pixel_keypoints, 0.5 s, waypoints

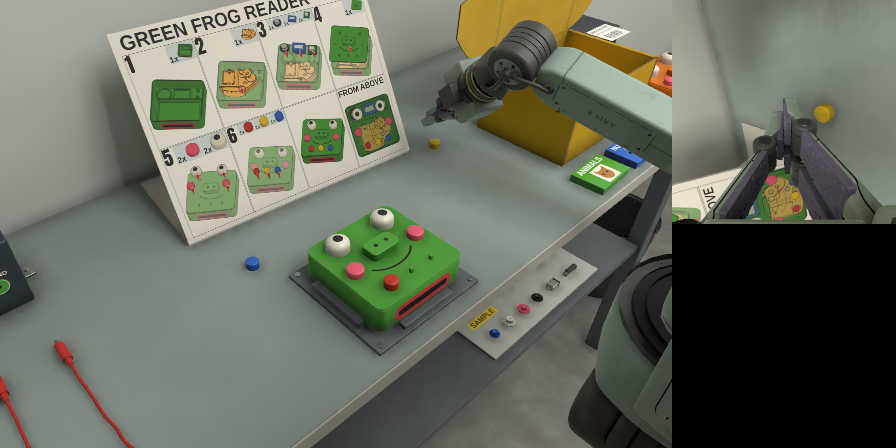R 173 -188 1003, -30 14 94, 32 95 -4, 0. Camera 555, -1 -77 -64

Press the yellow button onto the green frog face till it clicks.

R627315527590341524594357524
